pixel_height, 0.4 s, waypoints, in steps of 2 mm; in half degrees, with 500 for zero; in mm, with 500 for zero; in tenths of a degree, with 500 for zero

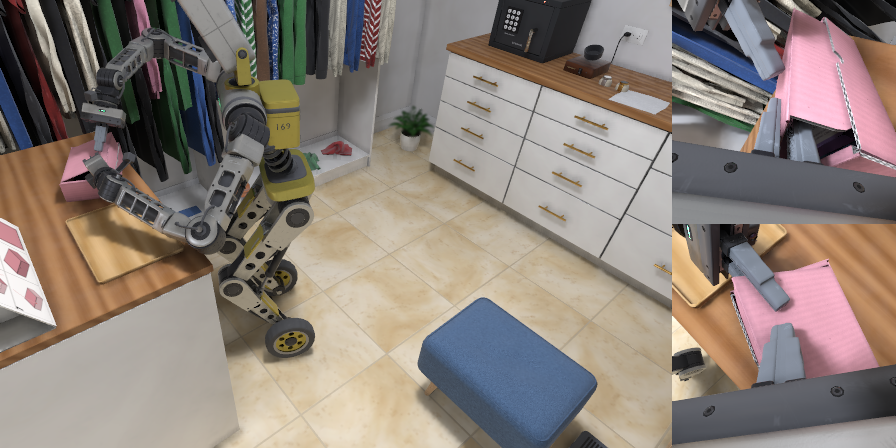R -686 704 1205, -12 76 -64, -97 -22 -8, 0. L -680 730 1158, -58 13 81, 31 95 8, 8. Base. Camera 1676, 3 63 78, 100 -4 0

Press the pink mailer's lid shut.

R098147486500500500500 L095162474501500500532
